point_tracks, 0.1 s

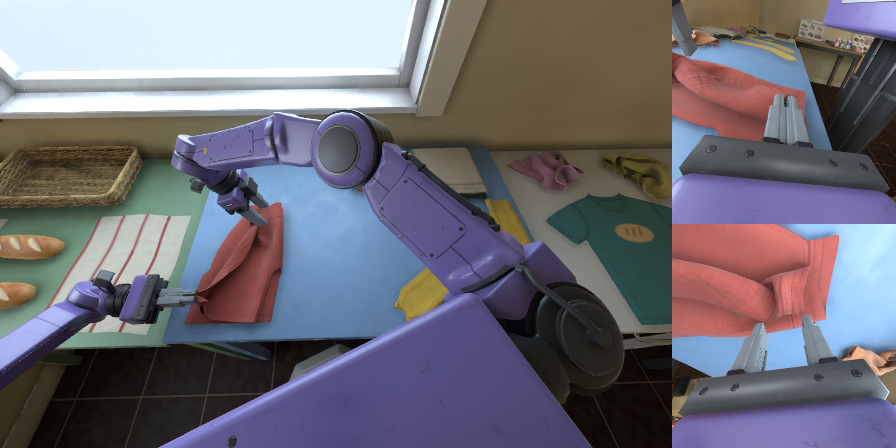R -197 -30 655, 35 49 80, -5 -84 53, 45. L -317 161 550, 100 -2 7, 6 84 -54, 3. Base. Head -24 57. Camera 1433, 0 -54 -84
0: (228.1, 183.6, 0.559)
1: (258.5, 222.1, 0.637)
2: (261.2, 201.7, 0.672)
10: (133.4, 298.6, 0.541)
11: (189.7, 301.5, 0.544)
12: (192.3, 290.9, 0.556)
base: (0.000, 0.000, 0.000)
head: (-0.419, 1.002)

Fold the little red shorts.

0: (226.8, 182.5, 0.556)
1: (255.9, 224.1, 0.631)
2: (259.4, 199.0, 0.674)
10: (130.8, 299.2, 0.546)
11: (186.6, 301.2, 0.548)
12: (189.0, 292.2, 0.559)
base: (0.000, 0.000, -0.001)
